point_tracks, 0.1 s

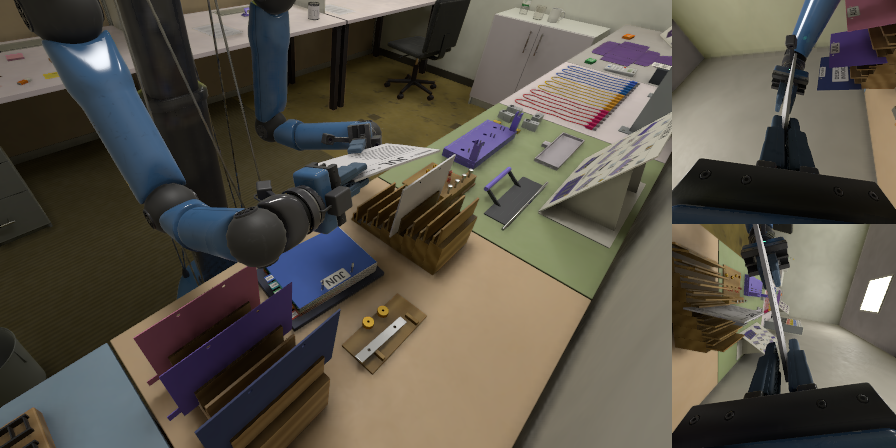R 36 -82 600, 61 -45 65, -16 -88 -45, 15. L 41 -143 732, -19 40 -90, 13 92 38, 8. Base. Camera 656, 5 -73 -68
0: (309.3, 203.4, 0.522)
1: (357.8, 183.7, 0.608)
2: (355.0, 164.2, 0.592)
10: (361.7, 142.2, 0.840)
11: (355.5, 160.3, 0.738)
12: (354.0, 146.7, 0.727)
base: (0.000, 0.000, 0.000)

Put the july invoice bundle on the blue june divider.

0: (309.2, 203.4, 0.522)
1: (358.3, 187.1, 0.611)
2: (354.4, 160.4, 0.589)
10: (361.6, 142.0, 0.840)
11: (355.2, 158.1, 0.736)
12: (354.1, 148.4, 0.728)
